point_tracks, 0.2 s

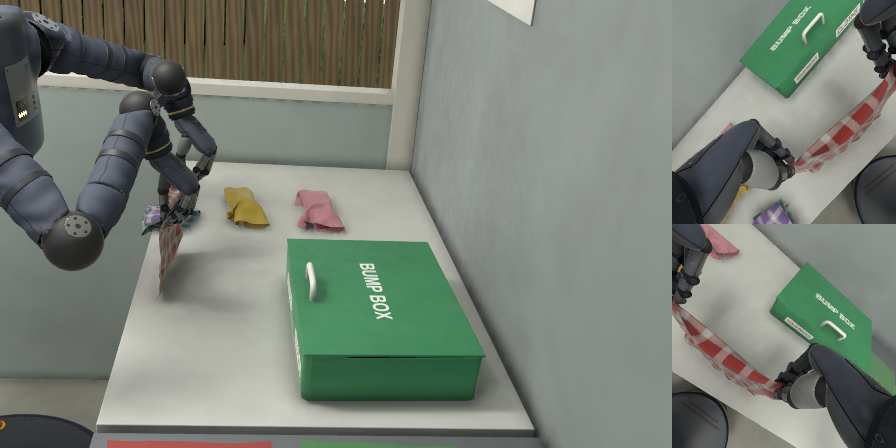R -326 -18 1610, -34 86 38, 94 26 25, 0, tips 14 39 126, 21 53 126, 4 52 126, -13 47 122, -27 49 109. L -324 -99 1802, -33 87 37, -93 -36 1, 0, tips 15 -37 125, 21 -51 126, 3 -49 126, -12 -47 122, -27 -48 109. Base. Camera 832, 8 -92 -39
0: (184.6, 159.2, 1.565)
1: (163.2, 212.6, 1.608)
2: (173.3, 215.3, 1.613)
3: (0.014, 0.039, 0.126)
4: (0.021, 0.053, 0.126)
5: (0.004, 0.052, 0.126)
6: (-0.013, 0.047, 0.122)
7: (-0.027, 0.049, 0.109)
10: (201.9, 127.7, 1.757)
11: (182.7, 175.9, 1.802)
12: (191.2, 179.2, 1.802)
13: (0.015, -0.037, 0.125)
14: (0.021, -0.051, 0.126)
15: (0.003, -0.049, 0.126)
16: (-0.012, -0.047, 0.122)
17: (-0.027, -0.048, 0.109)
base: (0.000, 0.000, 0.000)

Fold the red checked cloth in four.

0: (174.1, 161.8, 1.559)
1: (149.1, 214.2, 1.599)
2: (159.2, 217.2, 1.605)
3: (0.017, 0.063, 0.117)
4: (0.020, 0.039, 0.122)
5: (0.005, 0.045, 0.123)
10: (189.3, 129.7, 1.750)
11: (166.9, 176.8, 1.793)
12: (175.4, 180.6, 1.793)
13: (0.017, -0.059, 0.116)
14: (0.020, -0.038, 0.121)
15: (0.004, -0.043, 0.122)
16: (-0.012, -0.048, 0.122)
17: (-0.028, -0.049, 0.109)
